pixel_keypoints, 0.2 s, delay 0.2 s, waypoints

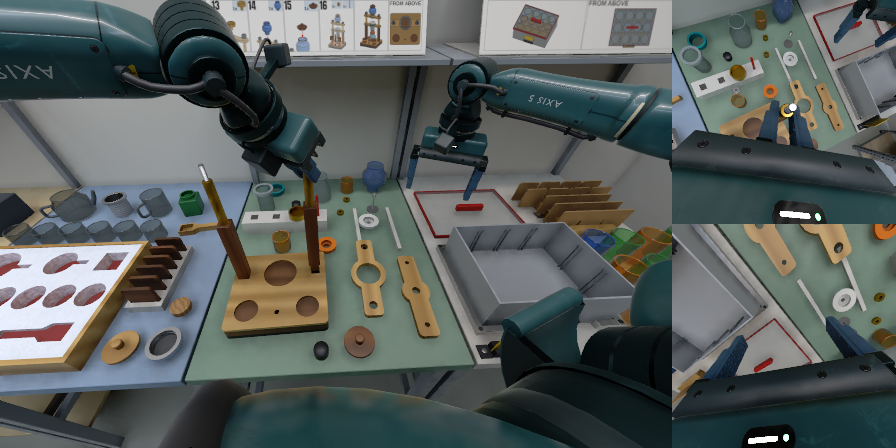R 223 -79 549, 0 74 67, -93 -25 27, 110. L -46 -83 397, 31 27 91, 85 36 -39, 15. Base. Head -23 42. Camera 1271, 0 -74 -67

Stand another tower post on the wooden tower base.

R618365499 L428356514475428518466423503 B500500500
